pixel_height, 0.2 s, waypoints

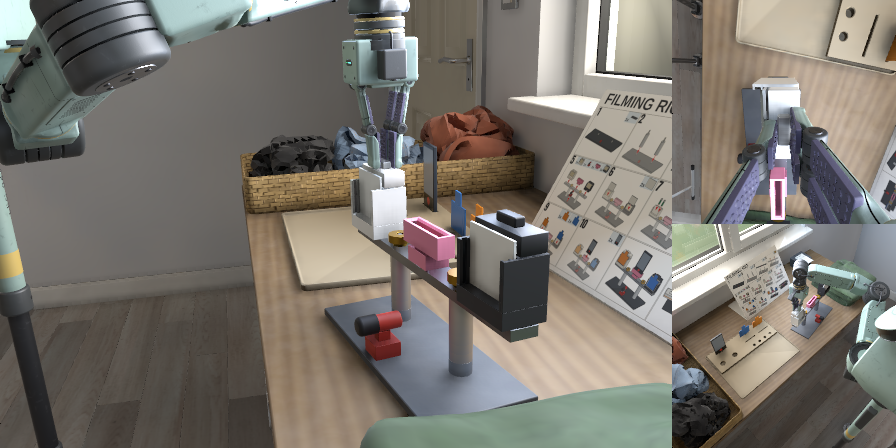R 54 157 826, 0 100 1, 94 0 34, 11. Base. Camera 376, -1 29 96, 100 5 0

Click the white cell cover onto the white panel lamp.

R382162207500500500489 B500500500
